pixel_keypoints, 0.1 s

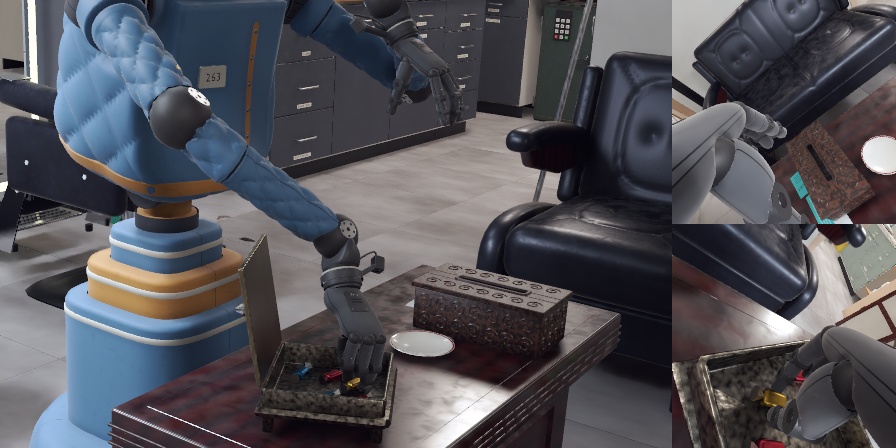R 27 235 1562, -19 96 21, 49 28 -82, 4, tips 16 32 123, 25 61 125, 6 44 69, -13 40 61. L 154 -203 1874, -5 96 28, -82 -20 54, 96, tips 17 13 122, 29 -106 123, 6 -107 125, -18 -107 121. Camera 710, 5 -96 -28

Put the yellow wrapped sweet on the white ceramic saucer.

R532611499514717498521725500t502508498i499492498m500500497r500500497 L587235500
